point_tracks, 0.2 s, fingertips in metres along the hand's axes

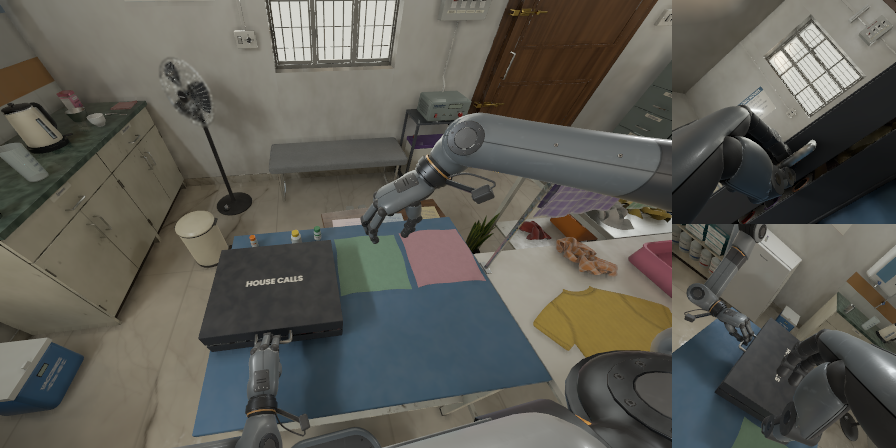R 114 19 522, 0 70 72, -99 8 -7, 48, tips 17 14 124, 26 79 125, 6 79 125, -13 40 67. L -162 316 661, -10 -9 99, 11 99 10, 0, tips 17 -42 122, 24 -54 124, 6 -51 124, -14 -43 56. Base. Head -11 46. Camera 774, 0 -70 -72
0: (399.4, 186.3, 0.437)
1: (404.8, 230.9, 0.525)
2: (373.1, 233.5, 0.520)
3 thumb: (0.017, 0.014, 0.124)
4 index: (0.026, 0.079, 0.125)
5 middle: (0.006, 0.079, 0.125)
6 ring: (-0.013, 0.040, 0.067)
10: (266.3, 372.8, 0.542)
11: (274.7, 345.3, 0.662)
12: (273.8, 338.3, 0.660)
13 thumb: (0.017, -0.042, 0.122)
14 index: (0.024, -0.054, 0.124)
15 middle: (0.006, -0.051, 0.124)
16 ring: (-0.014, -0.043, 0.056)
base: (0.000, 0.000, 0.000)
head: (-0.200, 0.799)

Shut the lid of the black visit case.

0: (400.4, 186.6, 0.435)
1: (405.6, 231.2, 0.524)
2: (373.7, 233.8, 0.519)
3 thumb: (0.016, 0.014, 0.124)
4 index: (0.027, 0.079, 0.125)
10: (268.0, 375.9, 0.541)
11: (276.1, 348.2, 0.660)
12: (275.2, 341.1, 0.659)
13 thumb: (0.021, -0.056, 0.116)
14 index: (0.023, -0.043, 0.120)
15 middle: (0.006, -0.044, 0.119)
